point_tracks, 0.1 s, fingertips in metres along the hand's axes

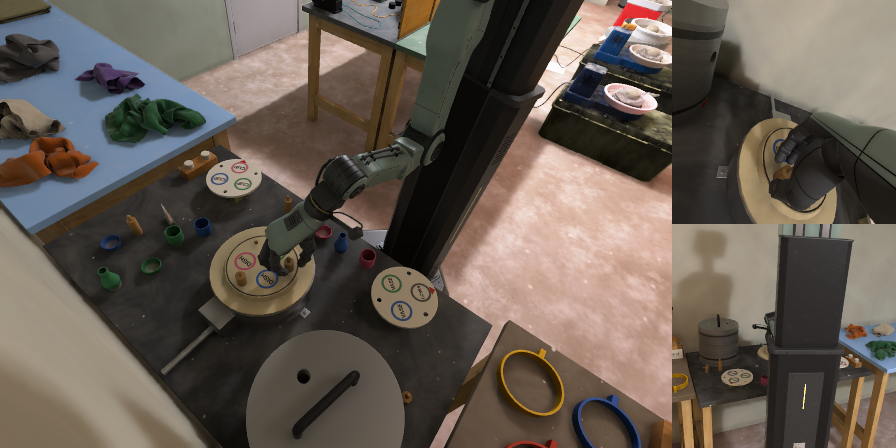R -107 96 812, -8 63 78, -93 24 -28, 30, tips 20 31 149, 30 74 149, 8 86 150, -13 50 74. Base. Camera 816, 8 -63 -78
0: (288.2, 233.1, 0.719)
1: (299.9, 260.9, 0.819)
2: (279.2, 266.8, 0.805)
3 thumb: (0.020, 0.031, 0.149)
4 index: (0.030, 0.074, 0.149)
5 middle: (0.008, 0.086, 0.150)
6 ring: (-0.013, 0.050, 0.074)
base: (0.000, 0.000, 0.000)

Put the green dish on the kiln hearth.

0: (288.2, 232.8, 0.718)
1: (300.3, 260.6, 0.819)
2: (278.8, 266.7, 0.804)
3 thumb: (0.020, 0.032, 0.149)
4 index: (0.031, 0.080, 0.150)
5 middle: (0.009, 0.084, 0.150)
6 ring: (-0.013, 0.048, 0.079)
